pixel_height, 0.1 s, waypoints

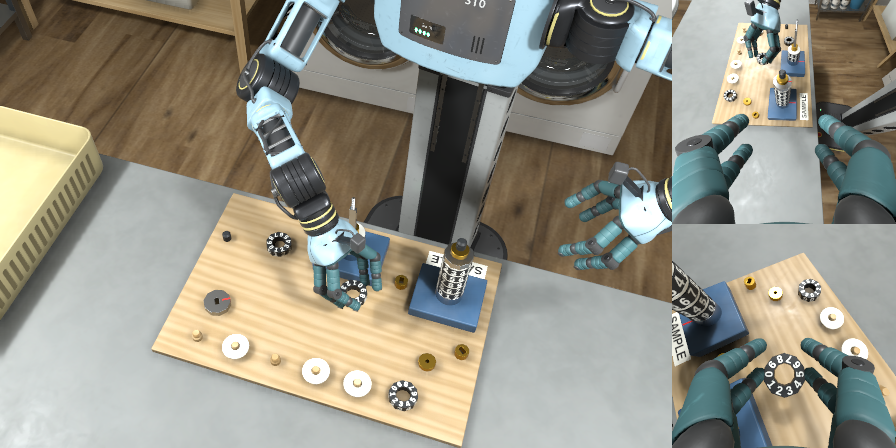R 39 1011 602, 43 80 -42, -70 0 -71, 35, tips 19 -26 131, 19 25 131, -19 29 132, -19 -29 132. L 353 831 596, -63 76 18, 28 0 96, 72, tips 19 44 131, 19 -44 131, -19 -44 131, -19 44 131. Camera 1111, 0 81 59, 100 0 0

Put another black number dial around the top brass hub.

R355260166500530500500t500500500i500501500m500490499r500510498 L578231280500501500500t500500500i500499500m500500500r500500500
